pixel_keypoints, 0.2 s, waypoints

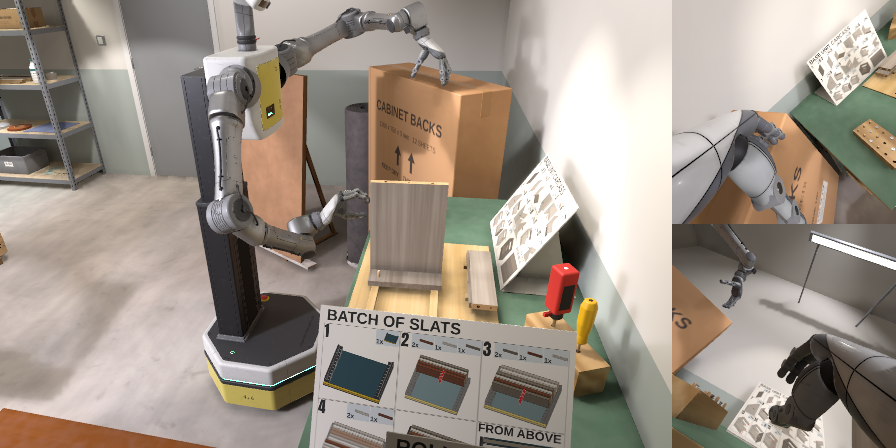R 94 -60 1622, 98 11 16, 17 -88 -43, 41, tips 14 22 134, 25 80 135, 6 79 135, -11 81 132. L 350 -551 1803, -14 87 48, -92 -30 27, 104, tips 9 10 133, 25 -112 135, 7 -113 136, -11 -114 132. Base. Camera 1509, -3 -89 -45

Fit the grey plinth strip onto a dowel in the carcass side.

R492466501t500500499i500500500m500501500r500500500 L598232501575277501607287501t500500500i499500500m500500500r500500500 B502490496
